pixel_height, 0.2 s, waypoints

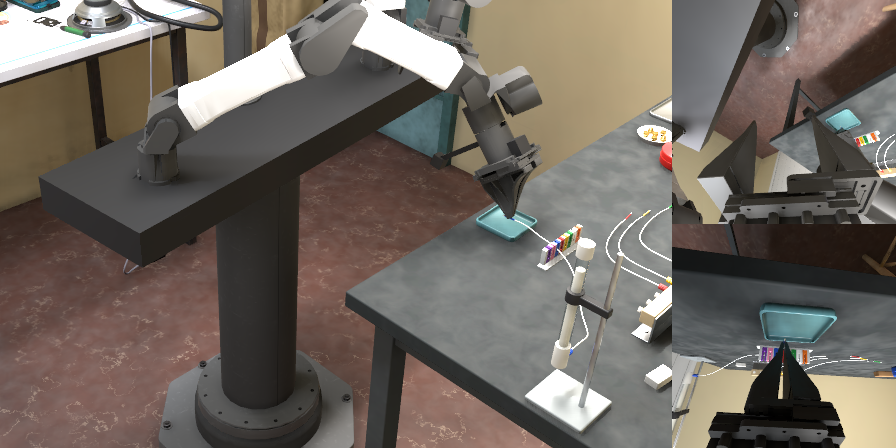R 329 861 1333, 48 77 -43, 68 -2 73, 2. L 179 689 1508, -19 96 -22, 98 21 6, 75. Camera 898, 2 56 83, 100 -4 0

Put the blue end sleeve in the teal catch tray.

R503214029497498503498
